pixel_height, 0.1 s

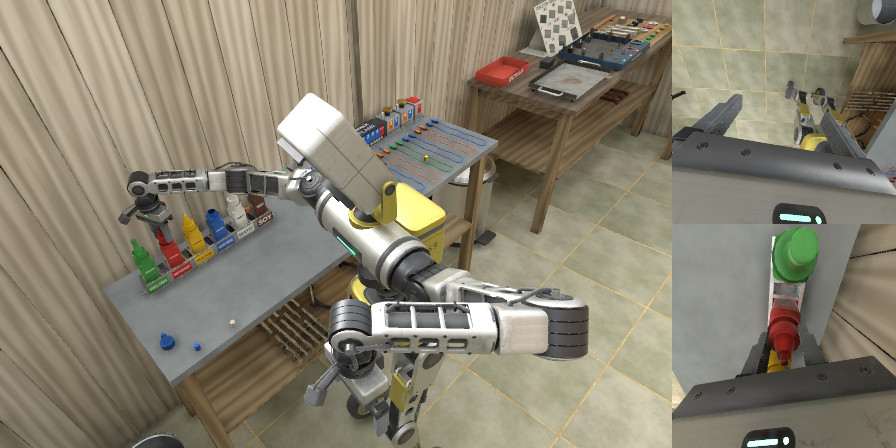R -644 931 1076, 0 100 0, -89 0 45, 38. L -27 734 387, 0 100 0, -55 0 84, 110. Base. Camera 1095, -6 65 76, 100 9 0

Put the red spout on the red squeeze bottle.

R162236163501552500490 L358399361 B500500500
